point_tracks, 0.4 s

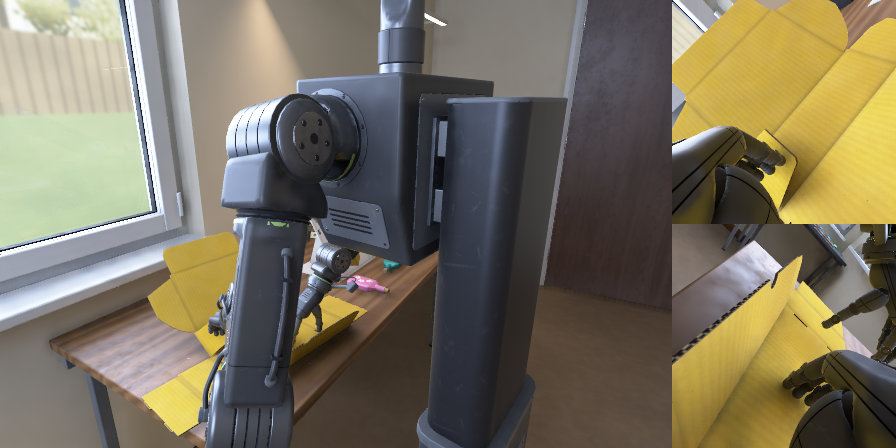R -76 273 954, -5 95 32, -73 19 -66, 80, tips 13 -6 104, 18 86 105, 4 86 105, -11 86 102, -23 84 88. L -228 264 868, -9 90 42, 57 39 -72, 80, tips 13 7 104, 18 -85 105, 3 -86 105, -10 -87 102, -23 -84 88. Base. Camera 552, -1 -96 -29
0: (305.2, 290.6, 0.915)
1: (319.4, 326.6, 0.987)
2: (287.8, 342.0, 0.921)
3: (0.013, -0.006, 0.104)
4: (0.018, 0.086, 0.105)
5: (0.004, 0.086, 0.105)
6: (-0.011, 0.086, 0.102)
7: (-0.023, 0.084, 0.088)
10: (231.3, 297.1, 0.818)
11: (241.8, 355.5, 0.832)
12: (224.6, 328.0, 0.904)
13: (0.013, 0.007, 0.104)
14: (0.018, -0.085, 0.105)
15: (0.003, -0.086, 0.105)
16: (-0.010, -0.087, 0.102)
17: (-0.023, -0.084, 0.088)
base: (0.000, 0.000, 0.000)

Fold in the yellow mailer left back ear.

0: (304.9, 294.6, 0.917)
1: (319.6, 329.9, 0.989)
2: (288.6, 345.9, 0.924)
3: (0.013, -0.003, 0.104)
5: (0.004, 0.090, 0.106)
7: (-0.024, 0.086, 0.087)
10: (230.4, 312.7, 0.759)
11: (238.0, 377.1, 0.767)
12: (232.4, 343.2, 0.852)
14: (0.018, -0.090, 0.103)
17: (-0.023, -0.085, 0.088)
